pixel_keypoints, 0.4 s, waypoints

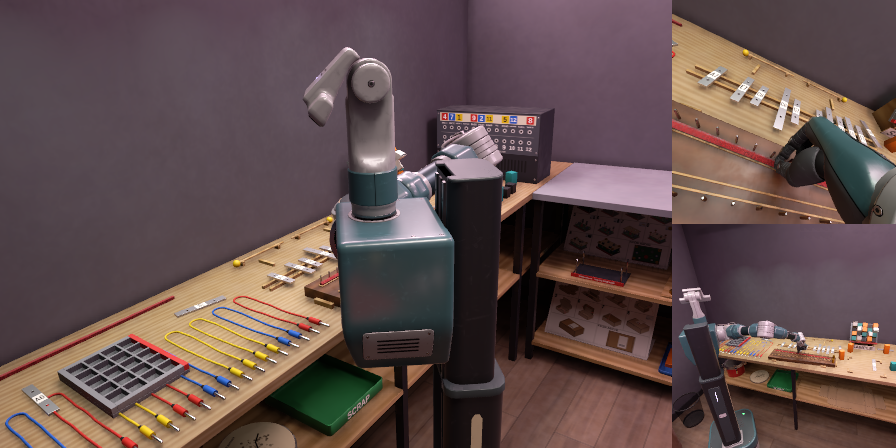R 104 80 1577, -10 98 19, -69 -21 69, 0, tips 16 41 123, 18 47 124, 6 44 66, -10 42 59, -21 41 53. Base. Camera 670, -6 -94 -34

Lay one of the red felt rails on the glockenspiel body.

R538481502535542502530539502t499504499i500498499m500500500r500500500l501500500 B500500500
